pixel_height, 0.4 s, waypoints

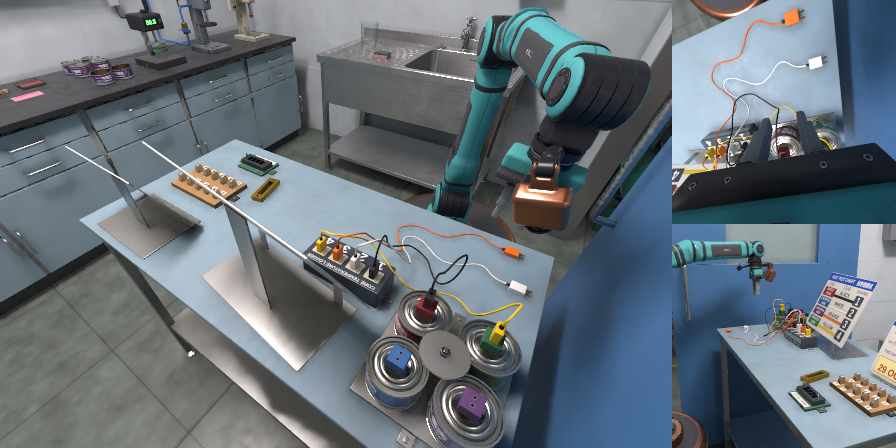R 309 370 423, -9 99 6, 78 11 -62, 35. Base. Camera 584, -1 67 74, 100 2 0

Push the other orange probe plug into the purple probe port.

R517208196470430469500 B500500500
